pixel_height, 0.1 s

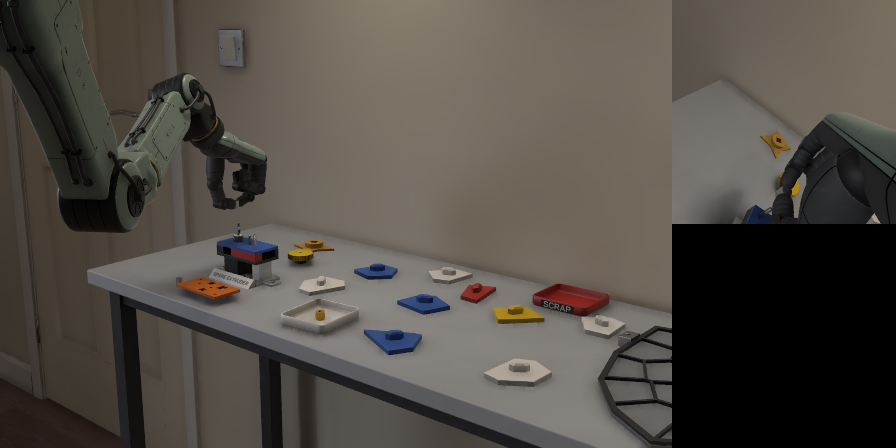R -187 379 1652, 5 100 5, 68 -7 73, 1, tips 22 41 128, 25 67 131, 8 54 75, -13 51 68. Camera 499, 0 24 97, 100 1 0

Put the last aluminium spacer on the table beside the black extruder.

R226202126500500500499t500504498i501495498m500500501r500500500
